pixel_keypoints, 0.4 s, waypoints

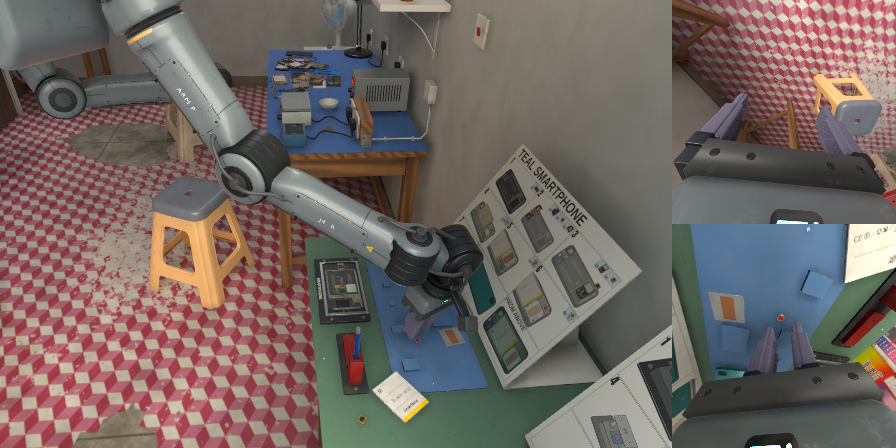R 152 191 914, -18 71 69, -81 29 -51, 23. L -316 -208 1384, -3 82 58, -83 -34 44, 94. Base. Camera 721, 3 -82 -58

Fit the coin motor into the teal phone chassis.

R599586500593649488571649506 B500500500
